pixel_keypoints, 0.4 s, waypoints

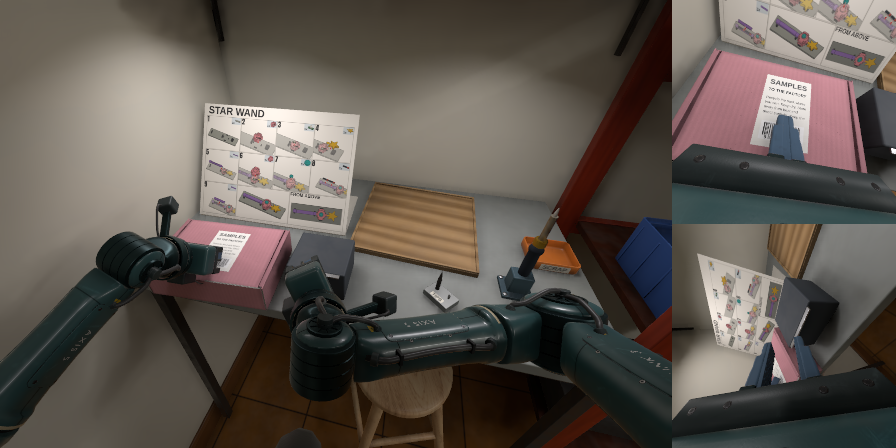R -34 84 499, -10 -22 97, 37 90 24, 29. L -247 62 614, 14 7 99, 98 12 -15, 0. Base. Head -6 38. Camera 1328, 0 -79 -62

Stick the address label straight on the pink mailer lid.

R482629501 L337555491382552492370549493
